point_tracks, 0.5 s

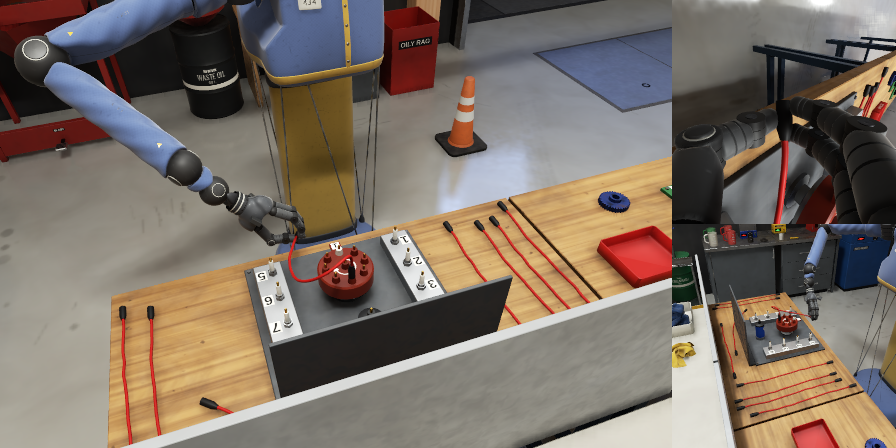R -115 28 1419, 76 43 49, 63 -69 -37, 7, tips 0 -16 175, 15 14 178, -15 13 178. Base. Camera 1003, -4 -74 -67
0: (259.3, 214.2, 1.361)
1: (291.7, 235.9, 1.424)
2: (297.4, 229.4, 1.414)
3: (0.000, -0.016, 0.175)
4: (0.015, 0.014, 0.178)
5: (-0.015, 0.013, 0.178)
base: (0.000, 0.000, 0.000)

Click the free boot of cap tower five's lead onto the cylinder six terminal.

0: (232.4, 205.3, 1.261)
1: (265.6, 232.3, 1.325)
2: (270.4, 226.6, 1.323)
3: (0.000, 0.017, 0.157)
4: (0.015, -0.017, 0.163)
5: (-0.015, -0.014, 0.164)
